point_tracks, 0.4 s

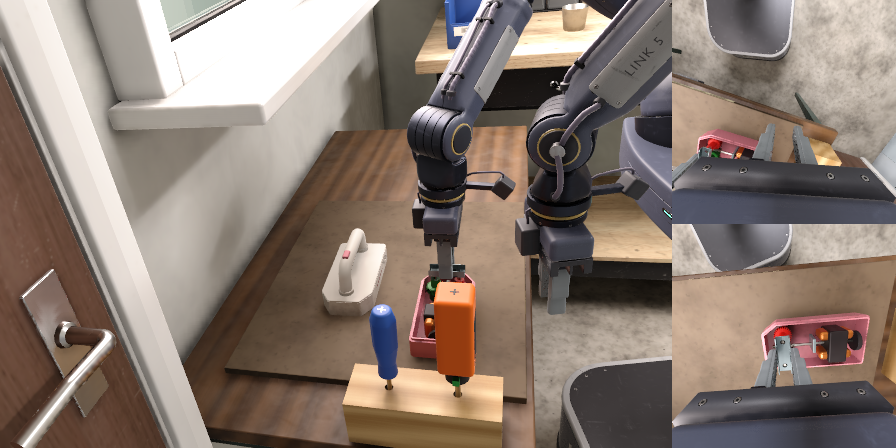R 174 65 911, 14 85 51, -25 53 -81, 19. L 275 92 739, 14 85 51, 0 51 -86, 25. Camera 625, -14 -85 -51
0: (442.1, 198.2, 0.850)
1: (446.9, 257.6, 0.926)
2: (444.6, 272.1, 0.895)
10: (556.4, 214.2, 0.678)
11: (556.7, 306.2, 0.720)
12: (545.6, 284.3, 0.758)

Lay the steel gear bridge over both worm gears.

0: (442.6, 203.6, 0.854)
1: (446.7, 265.8, 0.923)
2: (445.5, 273.3, 0.907)
10: (556.4, 214.0, 0.678)
11: (556.8, 306.1, 0.720)
12: (545.6, 284.3, 0.758)
